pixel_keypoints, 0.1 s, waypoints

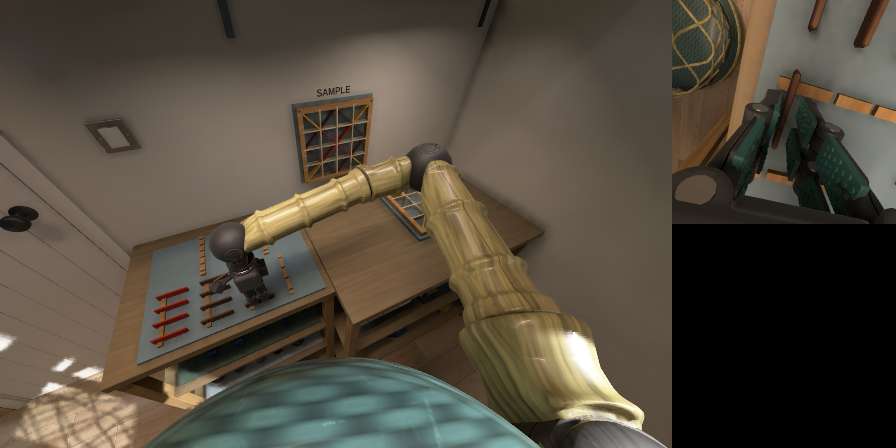R -226 204 647, 0 71 70, -42 -64 65, 17. Base. Camera 1456, 0 -71 -70

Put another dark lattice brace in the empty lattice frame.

R411574520 B500500500
